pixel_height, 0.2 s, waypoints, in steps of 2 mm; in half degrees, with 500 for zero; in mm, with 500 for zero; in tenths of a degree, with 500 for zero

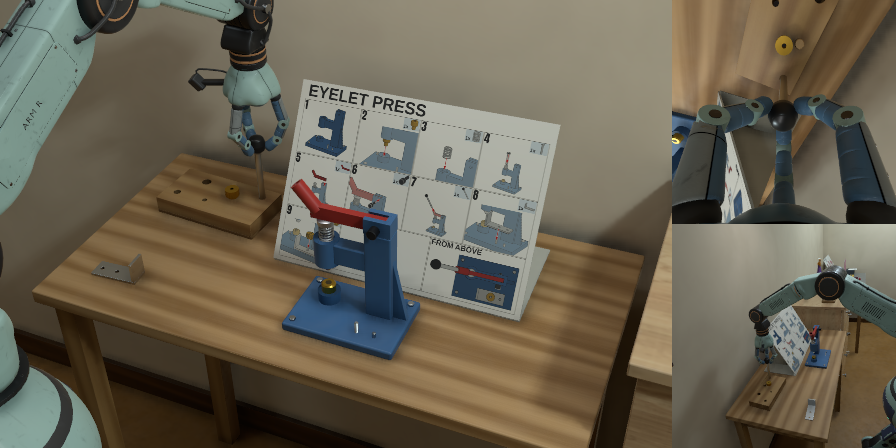R -166 822 1377, 0 100 0, 57 0 82, 25, tips 0 -22 146, 17 10 146, -17 10 146. Base. Camera 1748, -2 59 81, 100 4 0

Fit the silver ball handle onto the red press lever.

R256140464500500500484t500515493i480489488m520489488
